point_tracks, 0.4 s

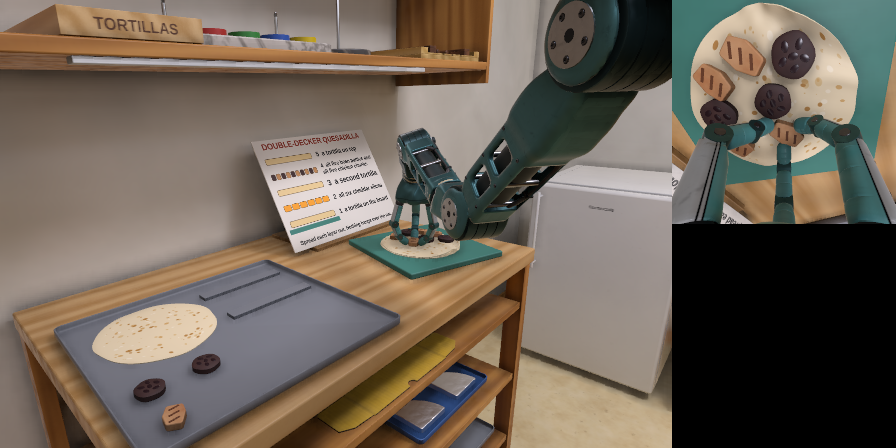R 190 35 1078, 2 96 29, -23 28 -93, 28, tips 0 -22 151, 19 11 151, -19 11 151. Base. Camera 384, -3 -96 -28
0: (414.3, 189.0, 1.044)
1: (413.5, 234.1, 1.101)
2: (412.2, 240.3, 1.056)
3: (0.000, -0.022, 0.151)
4: (0.019, 0.011, 0.151)
5: (-0.019, 0.011, 0.151)
base: (0.000, 0.000, 0.000)

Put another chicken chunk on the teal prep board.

0: (414.2, 189.0, 1.044)
1: (413.5, 233.7, 1.104)
2: (412.0, 240.7, 1.053)
3: (0.000, -0.025, 0.151)
4: (0.023, 0.013, 0.151)
5: (-0.023, 0.013, 0.152)
